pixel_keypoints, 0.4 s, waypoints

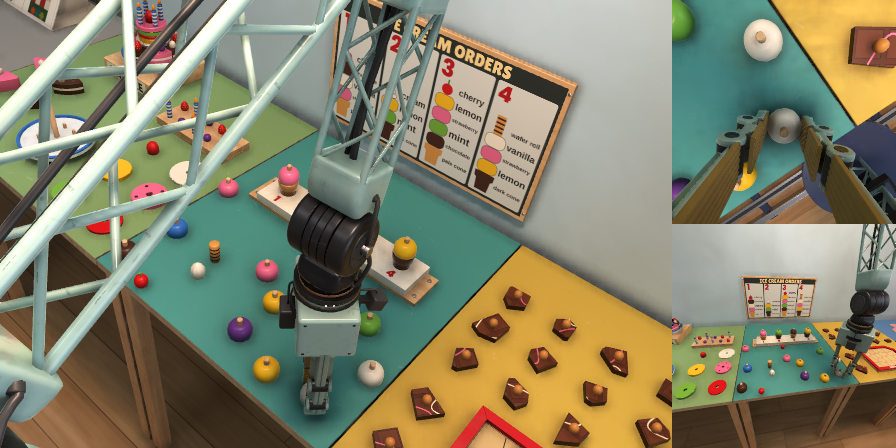R -34 258 982, -9 74 67, 8 68 -73, 42. Camera 883, 9 -73 -67

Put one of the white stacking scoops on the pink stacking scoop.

R483662497477711493479754501
